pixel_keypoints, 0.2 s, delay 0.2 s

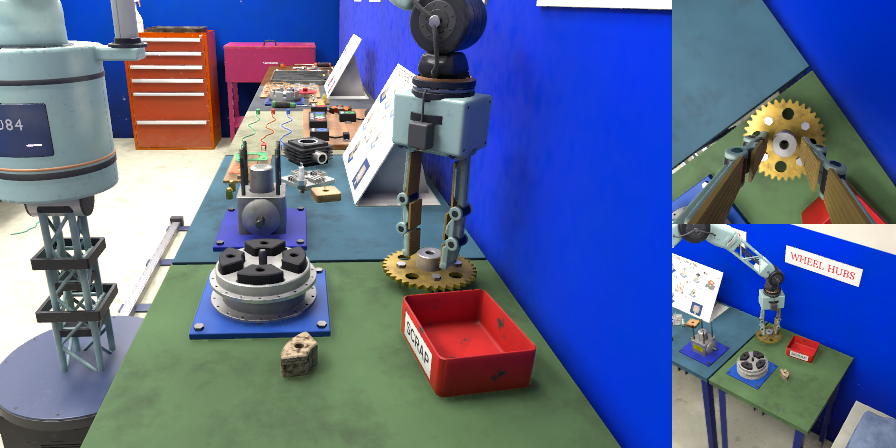R 150 35 898, -1 93 37, 75 26 -61, 56. Camera 425, 1 -93 -37

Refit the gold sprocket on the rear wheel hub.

R597432504571528505614550502
